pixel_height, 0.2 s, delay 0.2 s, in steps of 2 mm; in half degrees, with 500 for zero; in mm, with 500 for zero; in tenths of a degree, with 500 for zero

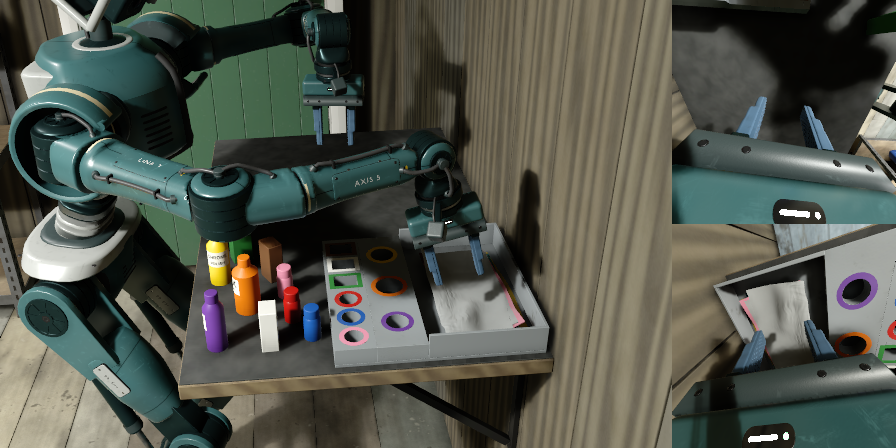R 170 675 1015, 25 97 2, -97 25 -5, 55. L -19 603 1380, 0 100 0, -99 0 10, 49. Base. Camera 1608, -2 50 87, 100 3 0

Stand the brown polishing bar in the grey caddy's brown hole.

R430260472505521506500 L335137502
